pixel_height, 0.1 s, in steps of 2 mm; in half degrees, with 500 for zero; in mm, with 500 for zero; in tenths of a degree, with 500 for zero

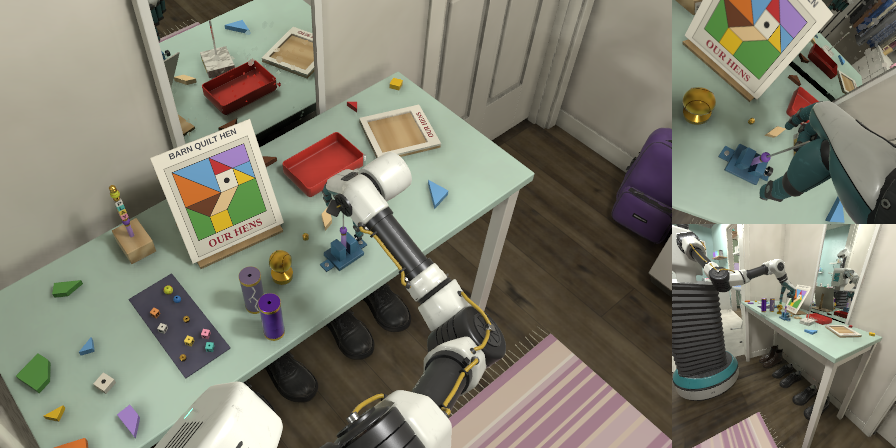R -3 1087 882, 0 100 0, -61 0 79, 58, tips 15 -4 125, 15 95 125, 6 43 74, -10 40 66, -21 39 60. Base. Camera 2019, -1 78 62, 100 2 0

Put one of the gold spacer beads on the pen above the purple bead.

R341199492500500500484t500511494i500486487m501501499r500500500l500500500 B500500500
